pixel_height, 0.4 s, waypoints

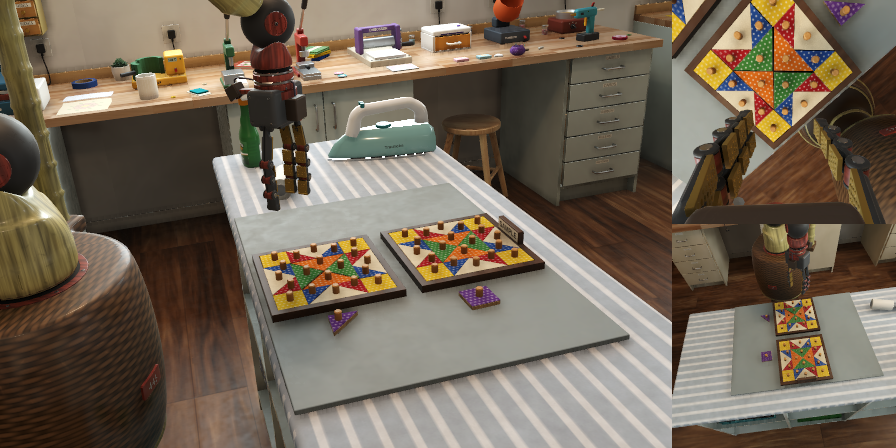R -115 422 1064, 0 100 -1, -46 -1 -89, 66. Base. Camera 597, -3 42 91, 100 7 0

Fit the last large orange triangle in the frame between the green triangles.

done
